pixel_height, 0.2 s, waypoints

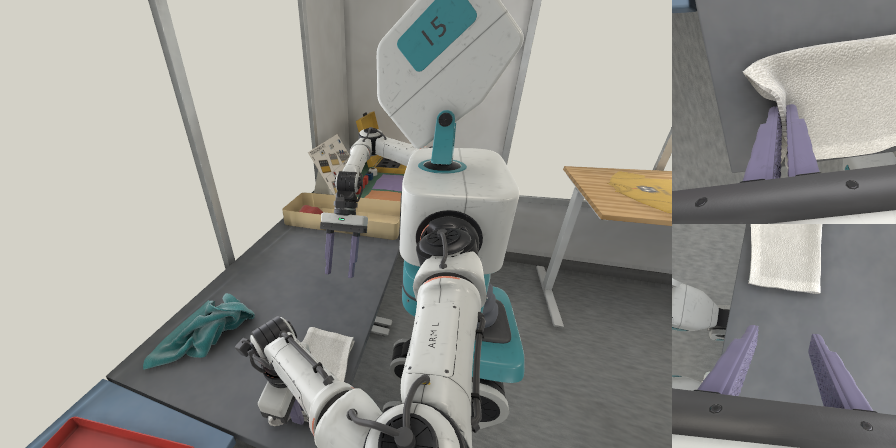R -22 540 711, -14 88 -45, -94 3 35, 59. L -119 658 379, 3 99 11, 29 -11 95, 7. Base. Camera 676, -3 47 88, 100 6 0

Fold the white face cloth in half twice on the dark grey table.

R339271135 L299410022500501500498 B500500500
